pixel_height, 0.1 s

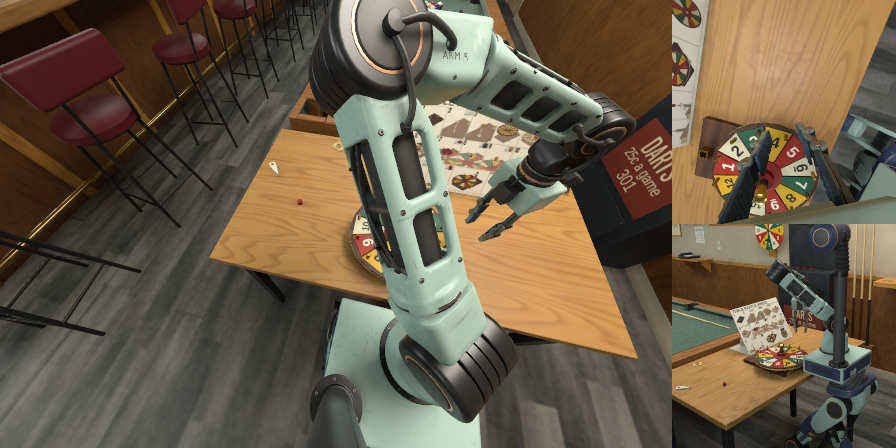R 362 483 286, 1 100 0, 32 0 -95, 44. Base. Camera 660, 0 86 52, 100 0 0

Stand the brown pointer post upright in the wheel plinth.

R479225178 B500469500
